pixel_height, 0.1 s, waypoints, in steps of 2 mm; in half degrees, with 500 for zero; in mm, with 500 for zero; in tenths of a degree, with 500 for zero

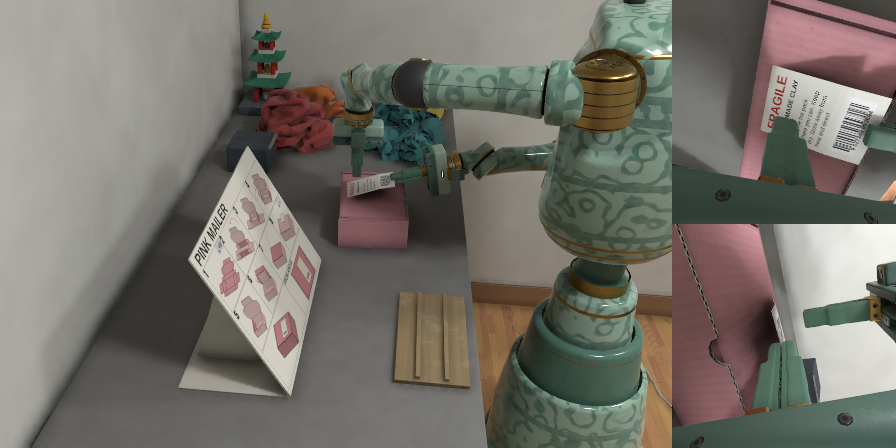R 152 752 1506, -98 20 -7, -20 -98 0, 0. L 60 732 1501, 0 100 -1, 100 0 -3, 0. Base. Camera 1659, 1 50 86, 100 -2 0

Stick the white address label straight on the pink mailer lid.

R396185444500502500500 L355182446501500501500 B500500500
